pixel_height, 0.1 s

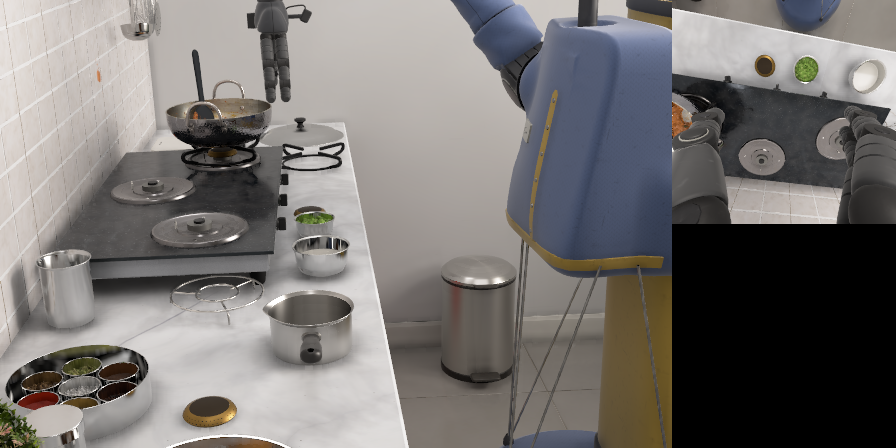R -141 340 1930, 0 100 0, 13 0 -99, 152, tips 0 -92 177, 15 90 178, -15 90 178. Base. Camera 658, -1 32 95, 100 4 0

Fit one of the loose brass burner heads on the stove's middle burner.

R274084318500500500500i500500500m500500500 B505464466
